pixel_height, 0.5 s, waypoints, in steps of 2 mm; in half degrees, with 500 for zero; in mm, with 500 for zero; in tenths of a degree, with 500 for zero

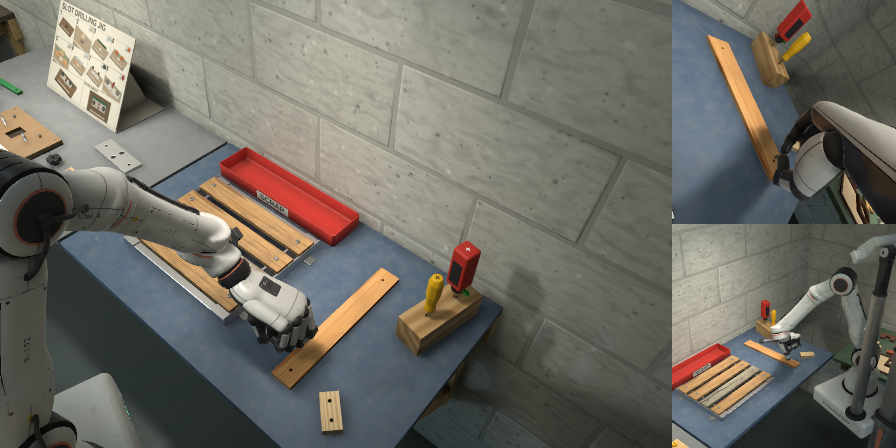R -83 951 592, 3 96 -26, 98 -8 -18, 0, tips 24 54 155, 26 78 156, 9 64 89, -15 61 79, -31 59 72. Base. Camera 1875, 2 71 71, 100 -2 0

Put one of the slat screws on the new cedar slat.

R287361457497514500500t501507497i501494497m500500500r500500500l501500499
